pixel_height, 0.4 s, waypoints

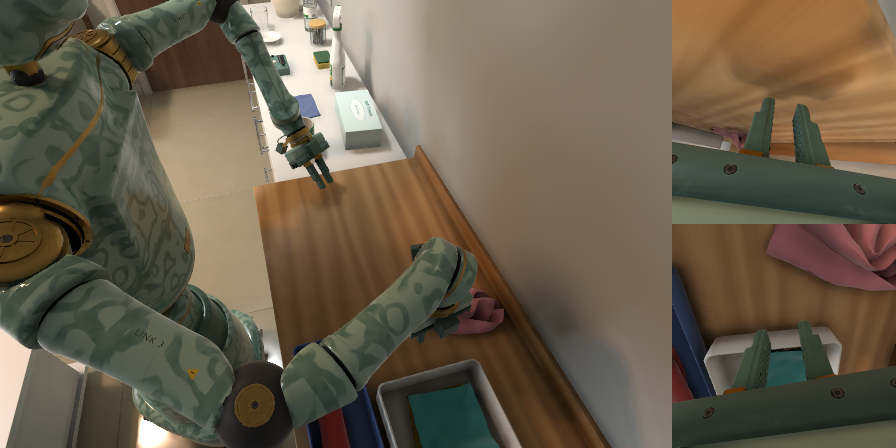R 160 649 294, 9 100 3, 91 -10 41, 29. L -38 723 760, 48 75 -45, 68 1 74, 20. Base. Camera 767, -1 77 64, 100 1 0

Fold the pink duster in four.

R430304112495493510508 L324181045500500500500 B500500500
